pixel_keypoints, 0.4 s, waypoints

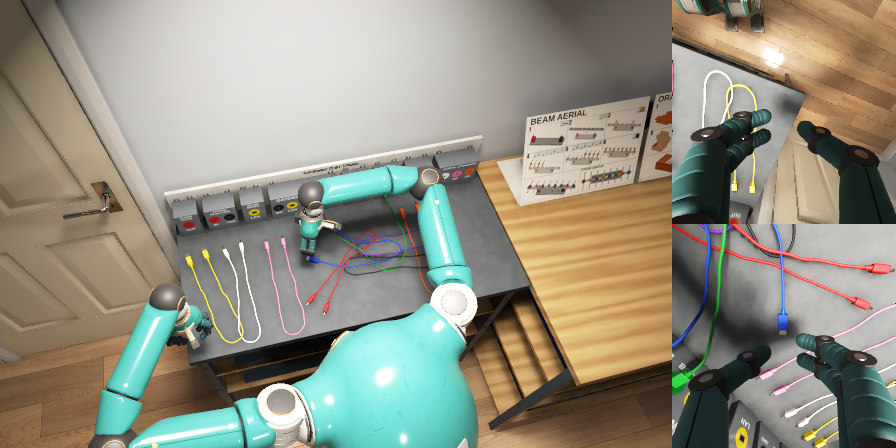R -72 57 1474, -5 56 83, -21 81 -55, 26, tips 0 -22 145, 12 20 146, -12 21 147. L -360 281 1272, -2 52 86, -85 44 -28, 27, tips 0 23 146, 12 -21 147, -12 -21 147. Base. Camera 1384, 2 -53 -85

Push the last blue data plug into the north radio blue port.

R478511536478536532477551535t500500500i500500500m500501500 L345640500347673499366657501t500501500i500500500m500500500 B500500500
